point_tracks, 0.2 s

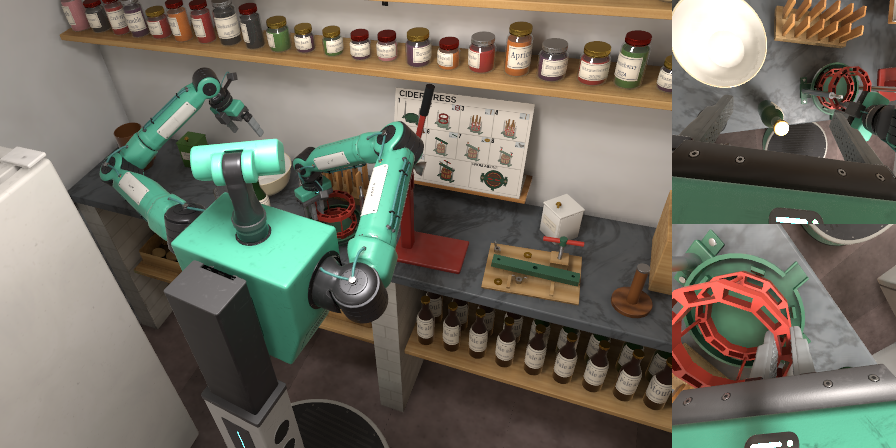R -59 -31 1864, 11 74 67, -81 46 -37, 16. L -281 -295 1826, 45 54 72, 76 19 -62, 110. Base. Camera 1341, -11 -73 -67
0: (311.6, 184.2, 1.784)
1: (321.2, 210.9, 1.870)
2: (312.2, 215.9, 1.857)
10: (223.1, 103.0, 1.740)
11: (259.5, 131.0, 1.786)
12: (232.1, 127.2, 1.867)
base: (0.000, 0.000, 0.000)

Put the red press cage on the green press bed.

0: (312.3, 184.2, 1.783)
1: (324.4, 209.4, 1.875)
2: (309.5, 217.5, 1.853)
10: (223.2, 103.0, 1.741)
11: (259.6, 131.1, 1.786)
12: (232.1, 127.2, 1.867)
